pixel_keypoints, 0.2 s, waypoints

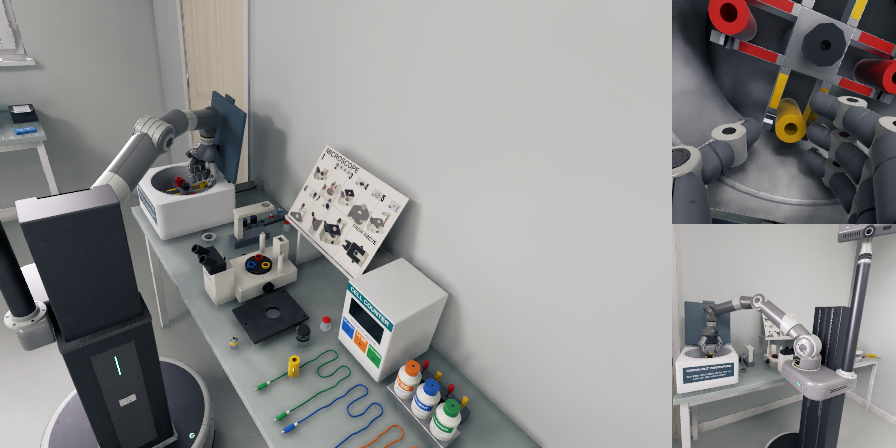R -580 -197 1780, -21 83 51, -79 -45 42, 43, tips 0 -34 176, 30 31 178, 0 32 178, -30 31 178. Base. Camera 1844, 12 -82 -56

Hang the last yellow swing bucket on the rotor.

R372387471376430469366419477t500499500i500502500m500501500r500502500 B500500500
